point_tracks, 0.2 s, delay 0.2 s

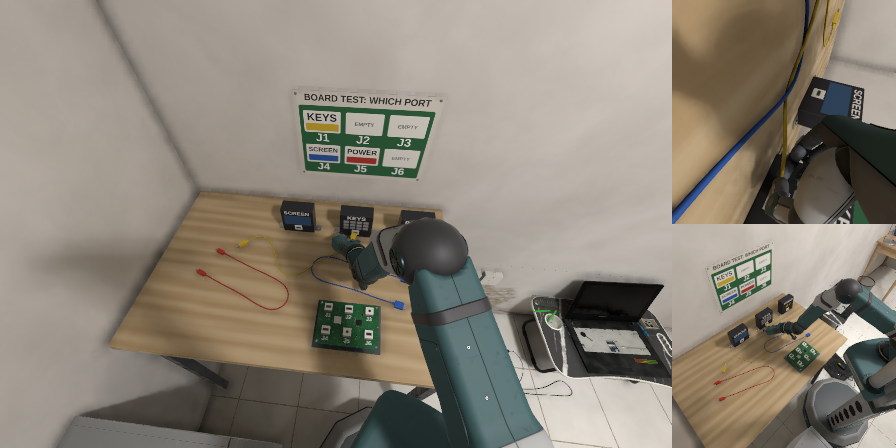R 51 50 943, 37 -25 89, -91 -30 29, 0, tips 18 37 106, 20 51 108, 6 44 70. Base. Head 38 51. Camera 783, 0 -64 -77
0: (337.1, 249.2, 0.836)
1: (352.7, 238.5, 0.940)
2: (347.3, 236.6, 0.946)
3: (0.018, 0.037, 0.106)
4: (0.020, 0.051, 0.108)
5: (0.006, 0.044, 0.070)
base: (0.000, 0.000, 0.000)
head: (0.662, 0.883)

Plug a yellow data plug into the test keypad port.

0: (338.3, 247.8, 0.840)
1: (353.8, 237.2, 0.944)
2: (348.4, 235.3, 0.950)
3: (0.018, 0.039, 0.105)
4: (0.020, 0.048, 0.106)
5: (0.006, 0.044, 0.068)
